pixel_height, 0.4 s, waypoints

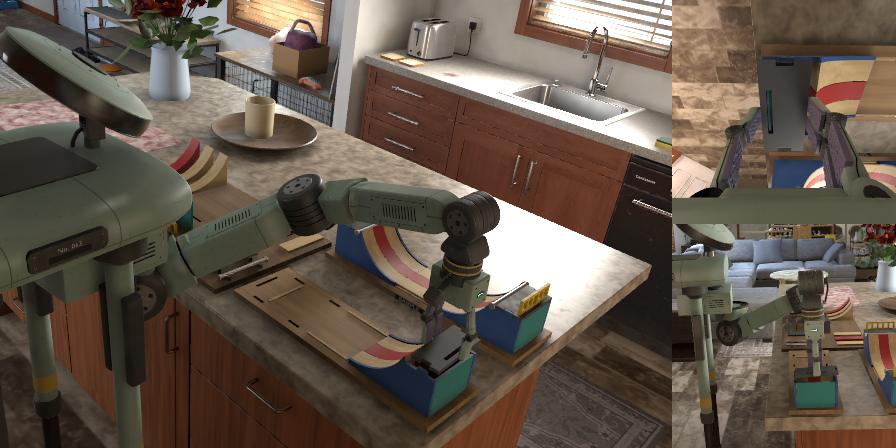R 269 702 961, 4 100 3, -72 1 69, 58. Base. Camera 837, 5 46 89, 99 -10 0

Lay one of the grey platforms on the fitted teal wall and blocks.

R445344125500500500491 B500500500
